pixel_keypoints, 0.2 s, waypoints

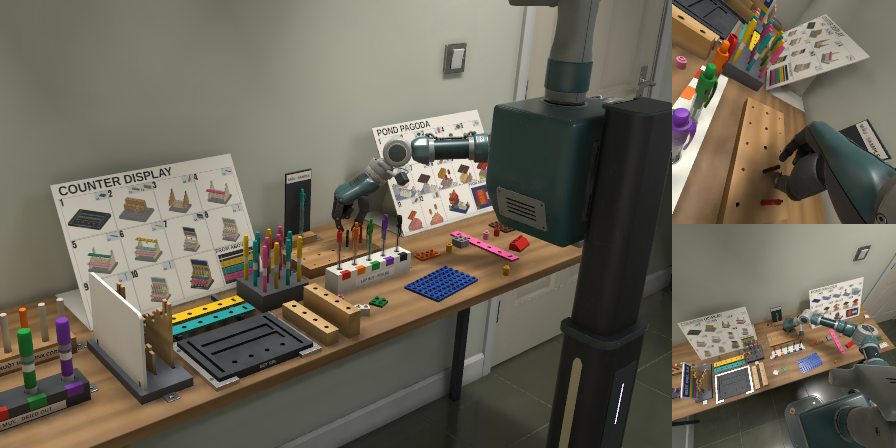R 29 9 1904, -11 89 44, -96 2 -28, 8, tips 15 30 124, 15 63 125, 7 44 74, -10 41 66, -21 39 59. Base. Camera 785, 4 -93 -37

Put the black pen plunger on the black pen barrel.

R517443502515509501506509502t500500500i499501501m500500500l499500500 B500500500
